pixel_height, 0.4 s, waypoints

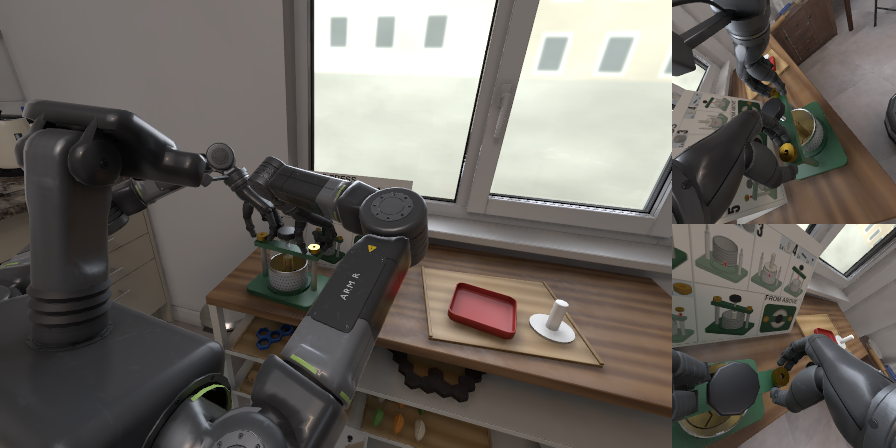R -44 386 675, 0 100 0, 89 0 46, 35, tips 15 22 124, 24 72 125, 7 72 126, -10 40 66, -21 39 59. L -188 386 737, 0 100 0, -97 1 25, 35, tips 15 -22 124, 24 -72 125, 6 -72 125, -10 -40 66, -21 -39 60. Base. Camera 539, 1 43 90, 100 -3 0

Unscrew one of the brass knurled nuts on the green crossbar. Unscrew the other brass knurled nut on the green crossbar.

R313246154500493501487t500506500i500492500m500492500r500500499l500500500 L261233153500492501487t500493500i500507500m500508500l500500500 B500500500
